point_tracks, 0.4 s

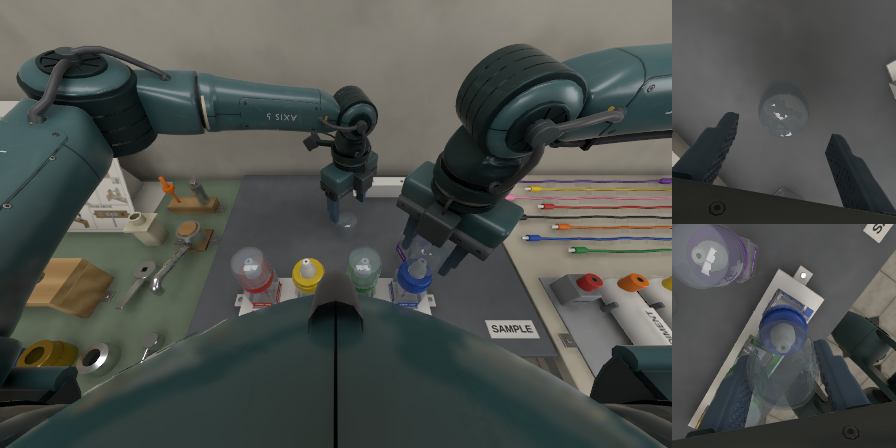R 130 41 339, 0 62 79, 71 55 -44, 50. L 26 -39 527, 0 61 79, 71 -56 43, 75. Base. Head 0 52. Camera 482, 0 -62 -79
0: (461.2, 190.8, 0.245)
1: (405.7, 237.8, 0.354)
2: (449.0, 267.7, 0.324)
10: (349.3, 160.5, 0.432)
11: (361.1, 194.3, 0.547)
12: (331.5, 216.9, 0.507)
base: (0.000, 0.000, 0.000)
head: (-0.001, 0.906)

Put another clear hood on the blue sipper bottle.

0: (460.1, 192.6, 0.247)
1: (406.0, 239.4, 0.355)
2: (447.1, 267.9, 0.326)
10: (349.4, 161.8, 0.434)
11: (361.4, 195.1, 0.549)
12: (331.8, 217.8, 0.508)
head: (-0.003, 0.905)
